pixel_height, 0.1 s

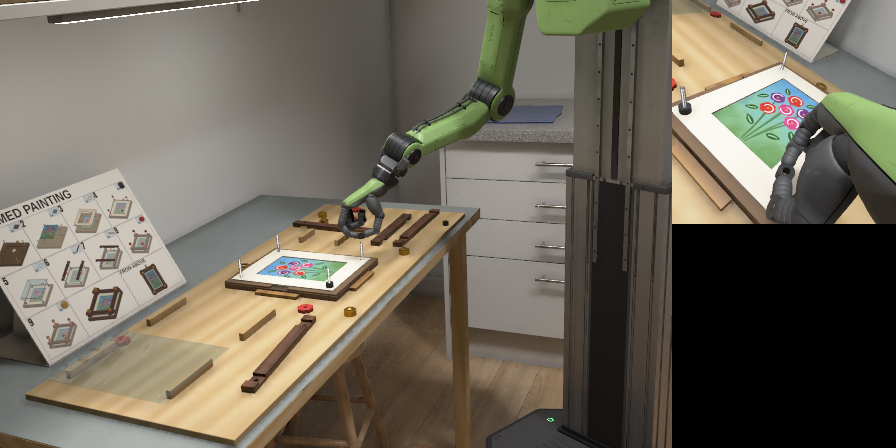R 14 568 1673, -2 96 -29, -100 0 6, 4, tips 18 33 106, 19 59 108, 6 45 65, -10 42 58. Base. Camera 648, -2 30 95, 100 7 0

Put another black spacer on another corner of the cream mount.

R360240076500500500496t500503498i501495498m500500500r500499501 B500500500
